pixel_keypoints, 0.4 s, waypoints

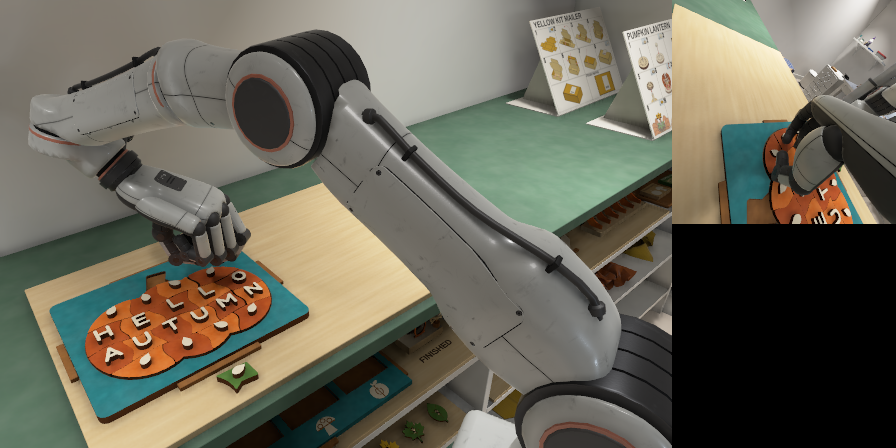R -205 68 815, 10 85 52, 99 -6 -9, 5, tips 24 48 154, 26 86 156, 9 62 105, -14 57 93, -31 56 84. Base. Camera 1313, -3 -86 -50

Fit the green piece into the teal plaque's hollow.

R369526309381635327397643309t500500500i500500500m500500500l500500500 B500500500
